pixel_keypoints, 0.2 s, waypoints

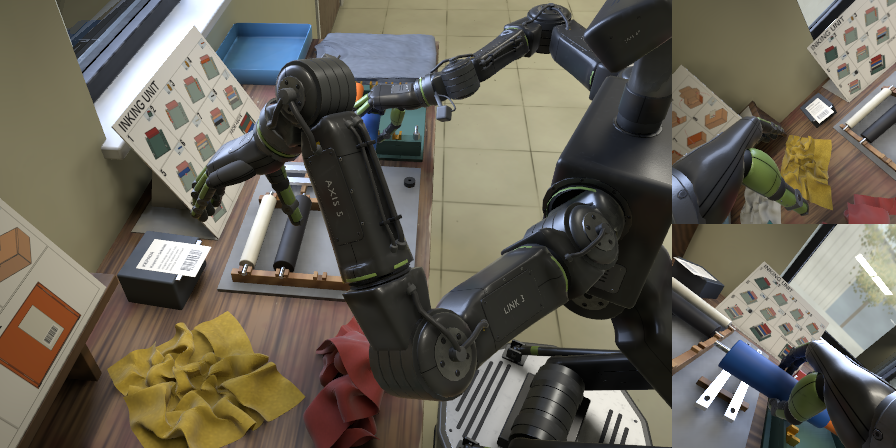R 70 -199 1278, -41 60 68, -90 -39 -20, 40, tips 15 18 124, 24 74 125, 6 74 125, -10 42 57, -21 41 51. L -107 -19 770, 4 74 67, 95 18 -25, 96, tips 15 12 123, 21 -106 124, 4 -106 125, -13 -107 122, -28 -104 102. Base. Camera 829, -5 -74 -67

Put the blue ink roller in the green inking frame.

R561279534541346530524332532t501520496i499490498m500491497r499500500l500500500 L403361499459489500377466499 B500500500
